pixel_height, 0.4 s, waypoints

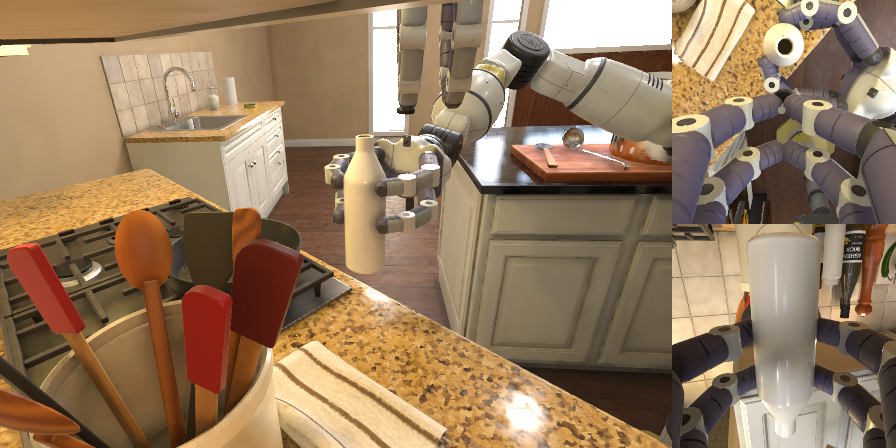R 32 214 536, -54 2 -84, 84 -1 -54, 50, tips 30 -37 233, 29 39 233, -29 38 233, -29 -36 233. L 123 58 532, 0 100 0, 12 0 99, 1, tips 30 11 234, 29 -15 234, -29 -11 233, -29 9 233. Camera 427, -2 42 91, 100 4 0

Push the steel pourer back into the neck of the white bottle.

R396222179499489502485t500538485i500446475m500446476r500552476 L429089369500500500499t500486494i502527487m500524488r500476488
